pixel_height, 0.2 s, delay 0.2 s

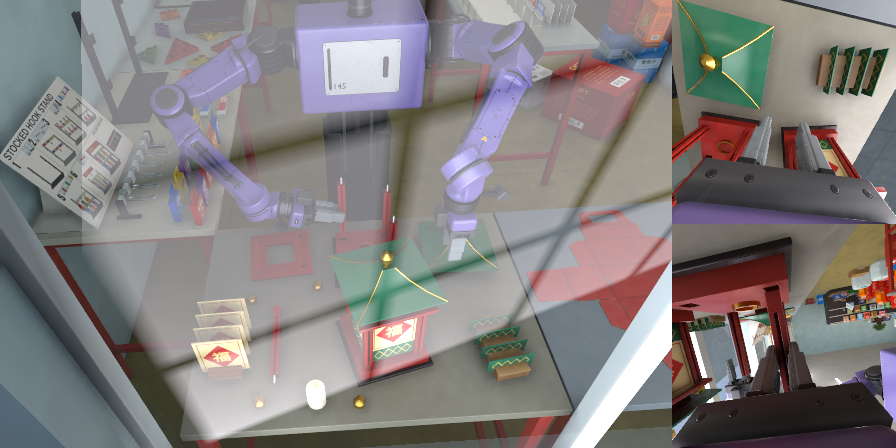R -24 850 921, 96 26 5, -5 0 100, 17. L 220 789 738, 0 100 0, 5 0 -100, 36. Base. Camera 971, -3 69 72, 100 4 0

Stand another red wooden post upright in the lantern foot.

R339215112500500500483 L451246182
